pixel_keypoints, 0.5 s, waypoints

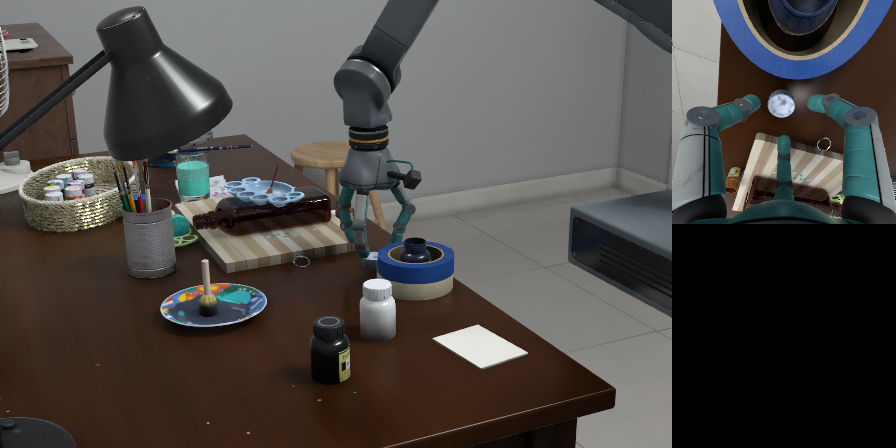R 54 24 1473, 3 94 33, -97 10 -20, 62, tips 0 -39 147, 33 19 147, -34 19 147. Camera 544, -3 -95 -32

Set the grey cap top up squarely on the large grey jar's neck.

R535435506557542505516548507t500508499i491495499m509495499
